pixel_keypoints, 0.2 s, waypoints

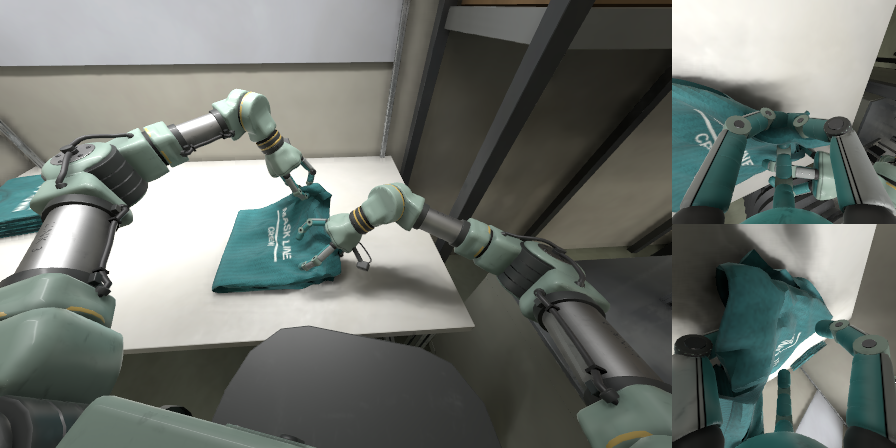R -67 74 565, -76 50 41, -62 -40 -67, 81, tips 0 -49 147, 41 24 146, -42 24 146. L -84 -88 631, 43 63 65, 76 -64 12, 2, tips 0 9 142, 7 2 141, -10 -6 142. Base. Camera 502, 0 -72 -70

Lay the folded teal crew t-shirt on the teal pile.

R511511495485555485461535506t500508499i491495499m508495499 L445400500476445502463459498t500479486i473509478m529516477
